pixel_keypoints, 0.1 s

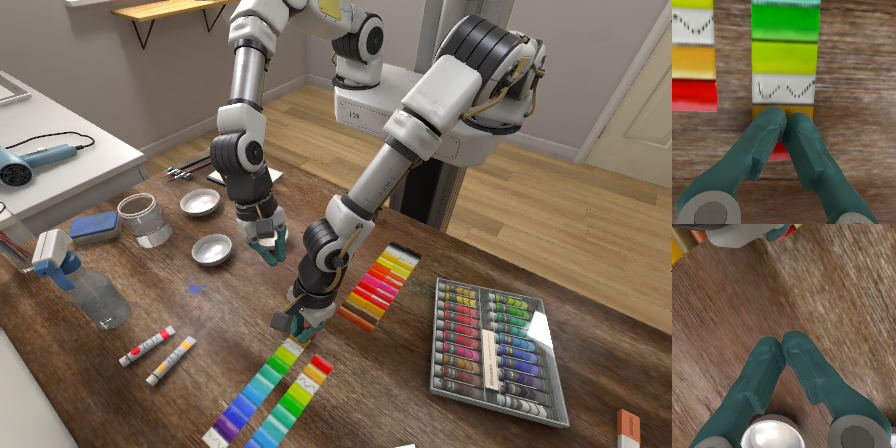R -111 60 588, 22 87 45, -80 42 -43, 0. L -61 193 573, -26 84 48, -67 -52 53, 0. Camera 552, 0 -72 -70

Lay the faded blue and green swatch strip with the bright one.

R417460500443544500434551500 L476608465457677469464689468
